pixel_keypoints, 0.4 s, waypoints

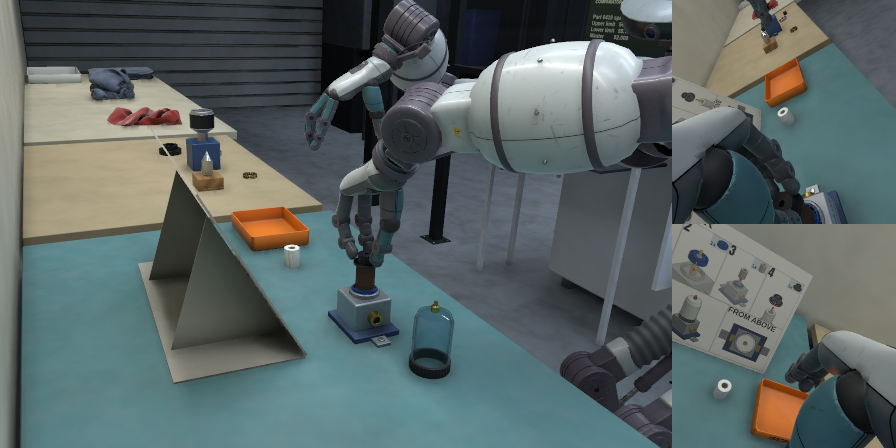R 28 -166 1226, -4 94 34, -99 2 -15, 119, tips 21 -14 152, 30 130 154, 6 130 155. L 51 41 951, -3 94 34, 59 29 -75, 19, tips 21 -38 153, 35 -73 155, 8 -82 154. Camera 1293, 4 -94 -34

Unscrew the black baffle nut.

R515285500i500500500m500500500 L536428501538541511525536490t502483495i498510497m500509497
